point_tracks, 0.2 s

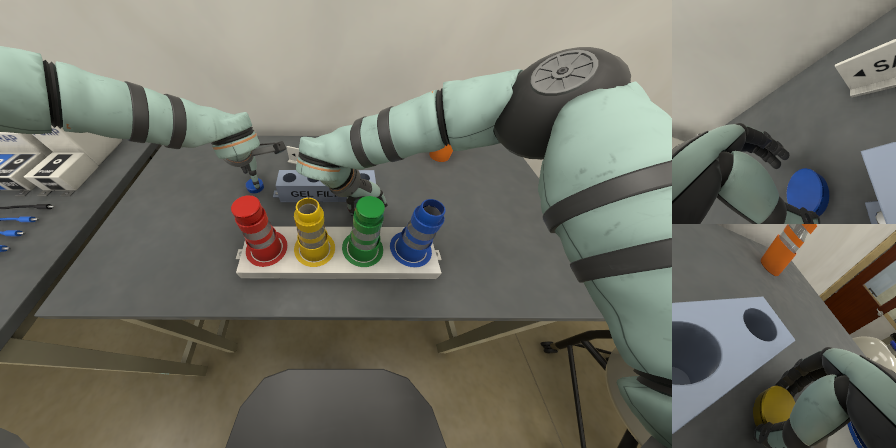R 67 -33 543, 0 59 81, 98 -15 10, 37, tips 13 14 105, 17 63 105, 3 64 105. L -218 -124 584, 0 59 81, 51 70 -51, 58, tips 13 -4 105, 18 -75 105, 3 -75 105. Base. Head 0 43. Camera 439, 0 -58 -81
0: (368.6, 171.2, 0.445)
1: (351.1, 211.2, 0.540)
2: (374.0, 207.9, 0.546)
3: (0.013, 0.014, 0.105)
4: (0.017, 0.063, 0.105)
5: (0.003, 0.064, 0.105)
10: (234.7, 133.6, 0.486)
11: (256.2, 184.7, 0.564)
12: (246.7, 167.0, 0.603)
13: (0.013, -0.004, 0.105)
14: (0.018, -0.075, 0.105)
15: (0.003, -0.075, 0.105)
base: (0.000, 0.000, 0.000)
head: (0.000, 0.751)

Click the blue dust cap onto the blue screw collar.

0: (370.3, 161.1, 0.424)
1: (355.0, 204.1, 0.519)
2: (372.5, 201.6, 0.524)
3: (0.014, 0.037, 0.099)
4: (0.017, 0.048, 0.102)
5: (0.004, 0.055, 0.103)
10: (234.7, 133.6, 0.486)
11: (256.2, 184.8, 0.563)
12: (246.7, 166.9, 0.603)
13: (0.012, -0.004, 0.105)
